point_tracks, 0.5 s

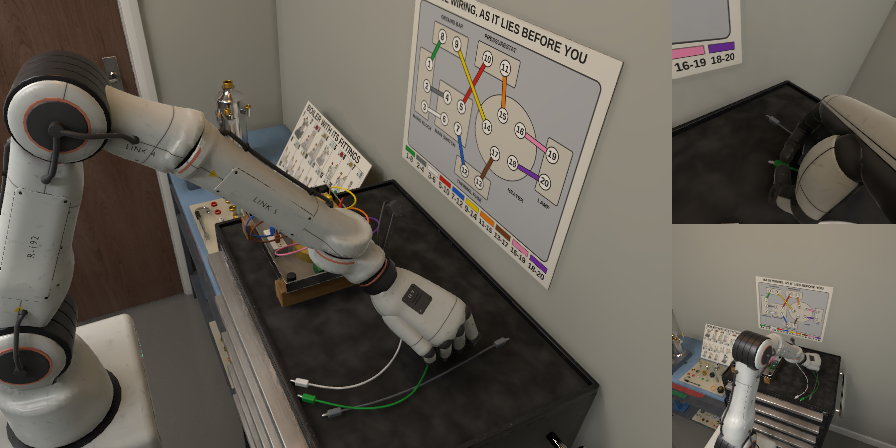R 194 196 964, 29 54 79, 77 36 -53, 0, tips 25 52 154, 26 78 157, 9 62 97, -14 57 87, -30 57 78. Base. Camera 740, 0 -80 -60
0: (434.3, 304.9, 0.869)
1: (439.1, 330.6, 0.969)
2: (448.9, 335.9, 0.959)
3: (0.025, 0.052, 0.154)
4: (0.026, 0.078, 0.157)
5: (0.009, 0.062, 0.097)
6: (-0.014, 0.057, 0.087)
7: (-0.030, 0.057, 0.078)
base: (0.000, 0.000, 0.000)

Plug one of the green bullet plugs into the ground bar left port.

0: (435.8, 293.2, 0.854)
1: (440.6, 320.6, 0.954)
2: (450.6, 325.9, 0.944)
3: (0.025, 0.055, 0.153)
4: (0.026, 0.076, 0.156)
5: (0.009, 0.063, 0.094)
6: (-0.014, 0.059, 0.083)
7: (-0.030, 0.058, 0.075)
